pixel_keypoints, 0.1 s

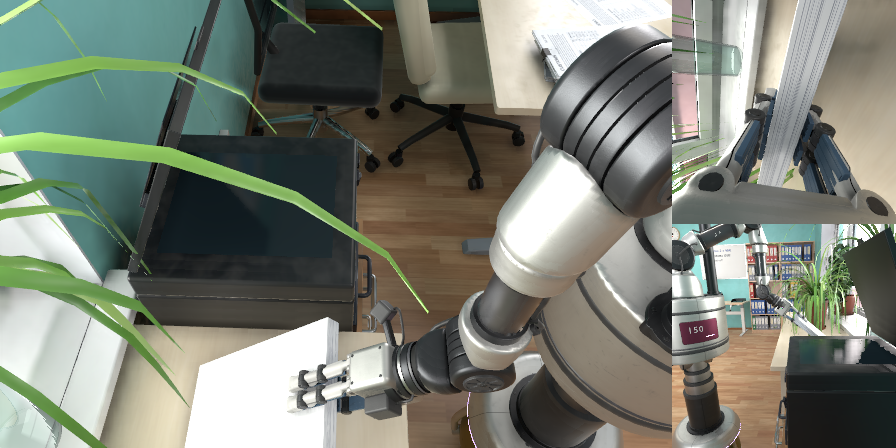R -37 239 737, -78 36 52, 63 48 61, 25. Camera 1061, 0 -60 -80

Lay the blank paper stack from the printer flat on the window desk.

R547729519464749511489766519
